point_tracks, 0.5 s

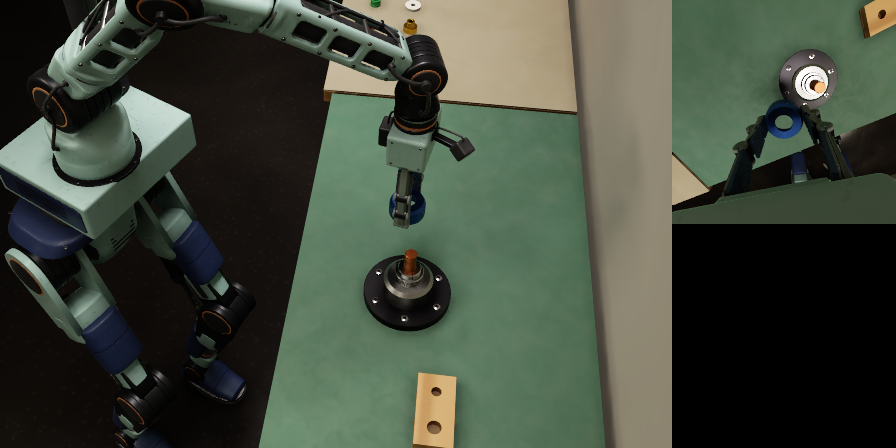R 118 -37 1300, 1 63 77, -32 73 -60, 58. Camera 1138, 0 -63 -77
0: (411.5, 148.9, 1.207)
1: (413.1, 183.9, 1.323)
2: (400.3, 217.9, 1.276)

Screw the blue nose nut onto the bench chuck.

0: (415.6, 195.0, 1.175)
1: (413.9, 229.5, 1.288)
2: (406.6, 260.8, 1.247)
